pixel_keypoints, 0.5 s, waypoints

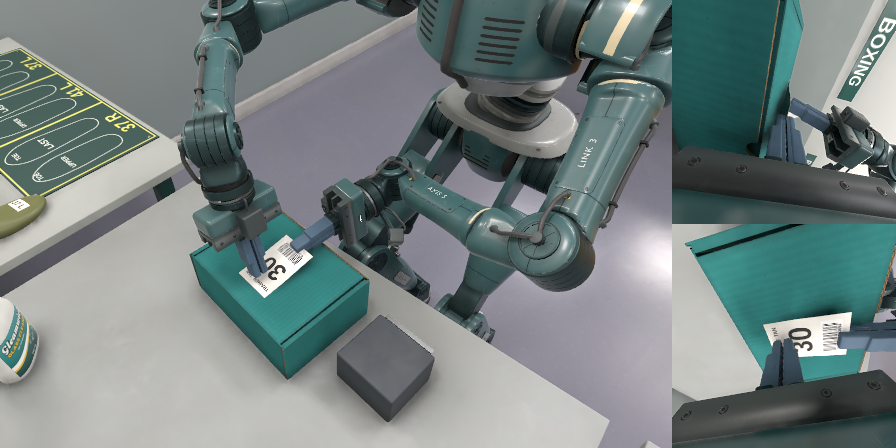R -120 64 713, 17 81 55, 73 -49 48, 2. L -58 35 753, -78 55 -31, -12 -62 -78, 0. Base. Camera 666, 0 -70 -71

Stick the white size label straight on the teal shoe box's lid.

R398466507414572505428559507 L520473499462528502463536497 B500500500
